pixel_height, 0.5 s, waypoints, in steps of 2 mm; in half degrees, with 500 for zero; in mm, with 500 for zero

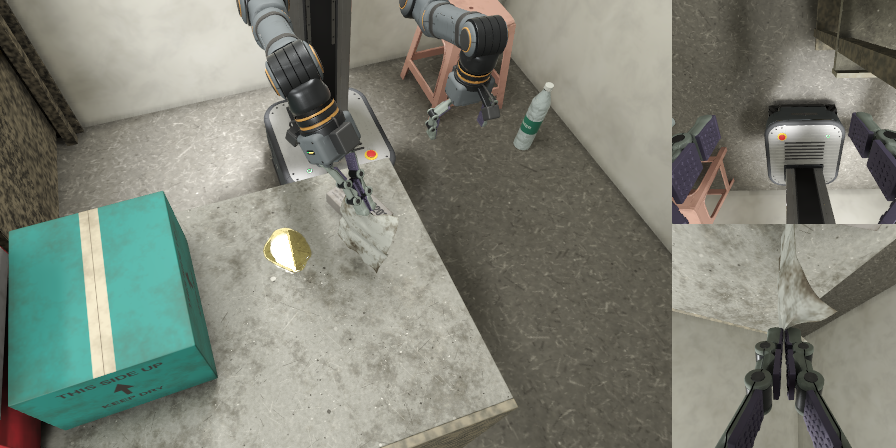R 46 634 453, 44 80 -41, 67 1 74, 2. L 261 764 738, 0 100 0, -95 0 -32, 106. Camera 1590, 1 84 55, 100 -1 0

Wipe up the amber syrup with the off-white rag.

R362201479500500500498 L455128414
